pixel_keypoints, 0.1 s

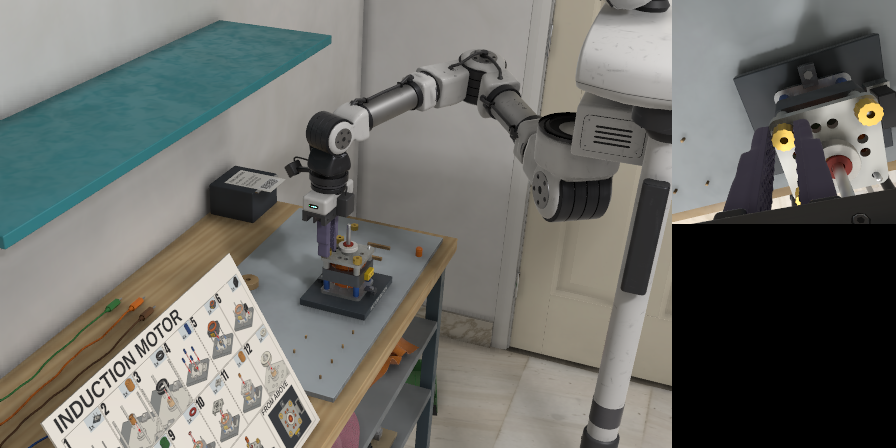R -16 42 1650, -3 89 46, 45 -40 80, 16. Base. Camera 1733, 2 -89 -46

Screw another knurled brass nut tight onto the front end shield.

R492445501484537505497532496 B500500500
